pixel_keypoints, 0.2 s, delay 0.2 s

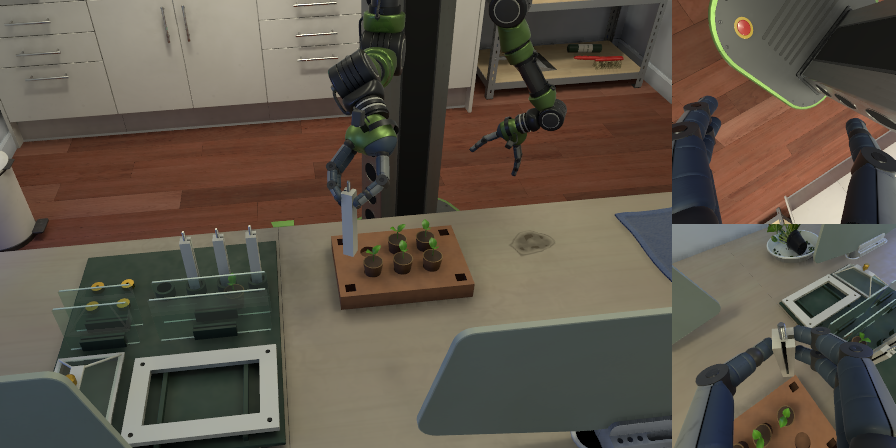R 24 -46 1041, -33 92 -21, -91 -25 34, 15, tips 0 -16 145, 12 16 146, -12 16 146. L 504 -206 1945, -29 65 70, -87 -48 9, 126, tips 0 75 145, 12 -74 147, -12 -74 147. Base. Camera 1640, -3 -78 -63

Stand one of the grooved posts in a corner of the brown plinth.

R577374537578469536567468527t500514495i500488496m500486494 L675359500 B500500500
